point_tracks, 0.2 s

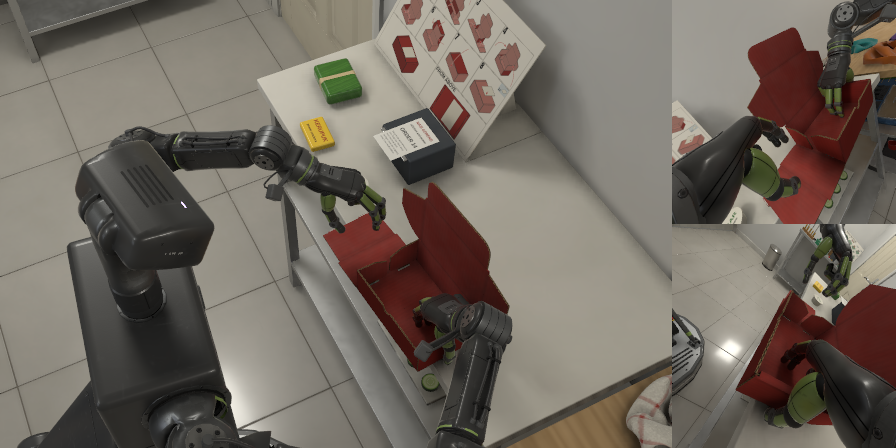R 180 209 1565, 2 60 80, -44 -71 54, 70, tips 15 4 124, 24 91 125, 6 87 124, -10 41 65, -22 40 58. L 40 1 1633, 32 74 60, -94 15 32, 55, tips 15 -14 124, 23 -83 125, 6 -85 125, -10 -40 64, -21 -39 58. Base. Camera 2244, -2 -60 -80
0: (439.4, 303.7, 1.469)
1: (447.1, 358.3, 1.541)
2: (422.0, 319.3, 1.590)
3: (0.015, 0.004, 0.124)
4: (0.024, 0.091, 0.125)
5: (0.006, 0.087, 0.124)
6: (-0.010, 0.041, 0.065)
7: (-0.022, 0.040, 0.058)
10: (335.9, 174.6, 1.561)
11: (337.4, 226.4, 1.645)
12: (375.1, 220.6, 1.621)
13: (0.015, -0.014, 0.124)
14: (0.023, -0.083, 0.125)
15: (0.006, -0.085, 0.125)
16: (-0.010, -0.040, 0.064)
17: (-0.021, -0.039, 0.058)
base: (0.000, 0.000, 0.000)

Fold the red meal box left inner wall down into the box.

0: (436.4, 308.9, 1.486)
1: (445.6, 365.0, 1.551)
2: (420.9, 328.1, 1.603)
3: (0.015, 0.005, 0.124)
4: (0.023, 0.091, 0.125)
5: (0.007, 0.086, 0.126)
6: (-0.010, 0.041, 0.064)
7: (-0.021, 0.039, 0.058)
10: (328.9, 172.0, 1.565)
11: (332.0, 222.1, 1.655)
12: (372.4, 218.8, 1.616)
13: (0.015, -0.006, 0.125)
14: (0.023, -0.087, 0.125)
15: (0.006, -0.086, 0.125)
16: (-0.010, -0.040, 0.065)
17: (-0.021, -0.039, 0.059)
